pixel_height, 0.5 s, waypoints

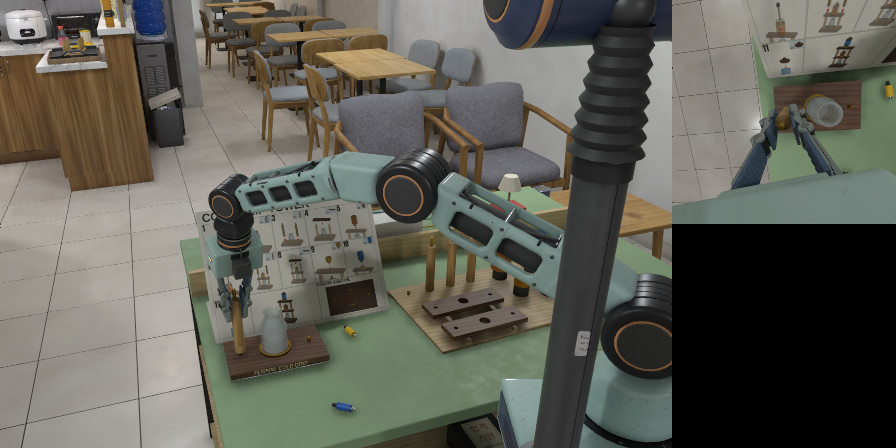R -223 668 1055, -11 97 22, 89 0 46, 21. Base. Camera 805, -1 41 91, 100 2 0

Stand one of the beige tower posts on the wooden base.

R235313125500500500490 B500500500
